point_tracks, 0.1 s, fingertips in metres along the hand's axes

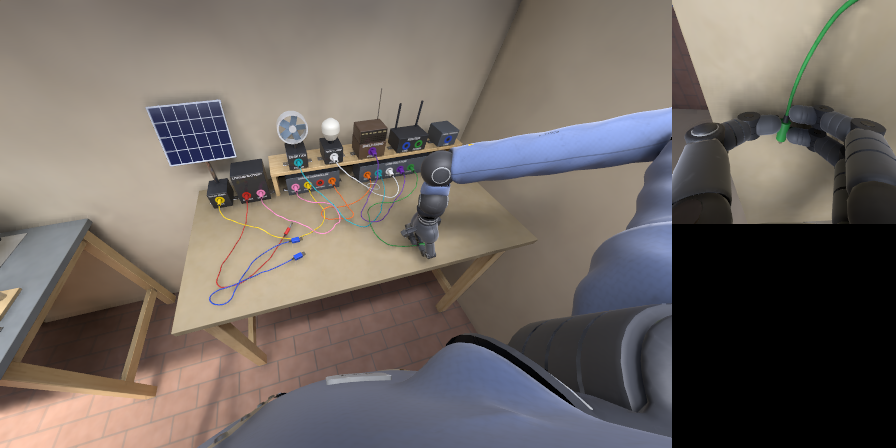R 312 82 842, 16 56 82, -27 -77 58, 7, tips 0 -15 158, 15 15 158, -15 14 159. Base. Head -15 49. Camera 1546, 0 -65 -76
0: (423.5, 227.7, 0.745)
1: (420.1, 248.0, 0.835)
2: (416.6, 242.1, 0.850)
3 thumb: (0.000, -0.015, 0.158)
4 index: (0.015, 0.015, 0.158)
5 middle: (-0.015, 0.014, 0.159)
base: (0.000, 0.000, 0.000)
head: (-0.260, 0.856)

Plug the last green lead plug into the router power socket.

0: (423.4, 228.3, 0.745)
1: (419.9, 248.2, 0.836)
2: (416.7, 242.9, 0.850)
3 thumb: (0.000, -0.013, 0.156)
4 index: (0.015, 0.014, 0.159)
5 middle: (-0.015, 0.012, 0.158)
